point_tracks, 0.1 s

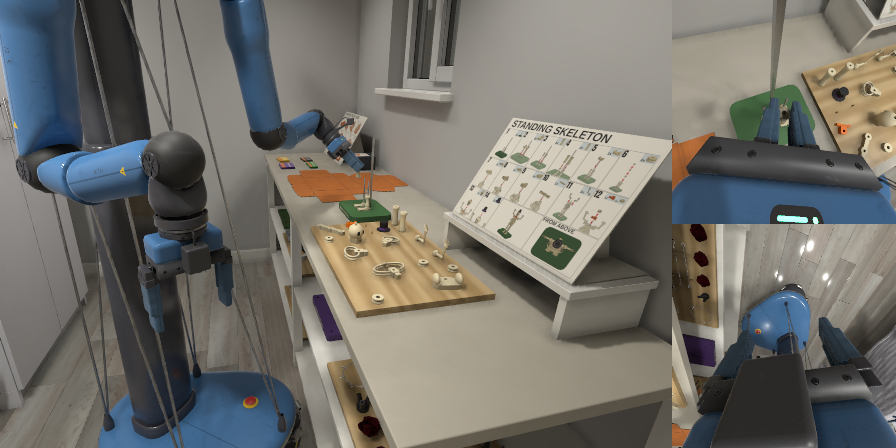R -215 126 584, -3 94 35, -74 22 -63, 94. L 80 -203 1372, 69 72 6, -27 33 -90, 17. Base. Camera 466, 2 -94 -35
0: (182.8, 232.8, 0.542)
1: (226.6, 294.1, 0.620)
2: (152.4, 321.1, 0.548)
10: (334.1, 140.8, 1.365)
11: (356.5, 166.7, 1.355)
12: (358.8, 164.5, 1.389)
base: (0.000, 0.000, 0.000)

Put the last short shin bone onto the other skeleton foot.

0: (182.9, 232.9, 0.541)
1: (226.6, 294.1, 0.620)
2: (152.4, 321.2, 0.547)
10: (336.9, 140.5, 1.374)
11: (359.8, 165.7, 1.372)
12: (360.9, 164.6, 1.390)
